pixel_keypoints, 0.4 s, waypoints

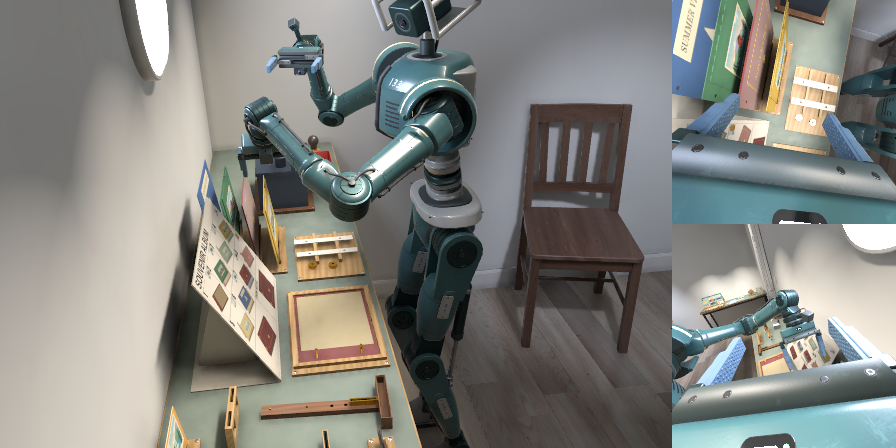R -117 -409 1679, -18 51 -84, -98 -5 18, 110. L -171 -139 1633, 0 54 84, 99 -9 6, 110. Base. Camera 909, -5 -89 -45

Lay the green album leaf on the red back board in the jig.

R464258507473279510438278505 L422374505444417504409422506 B500500500
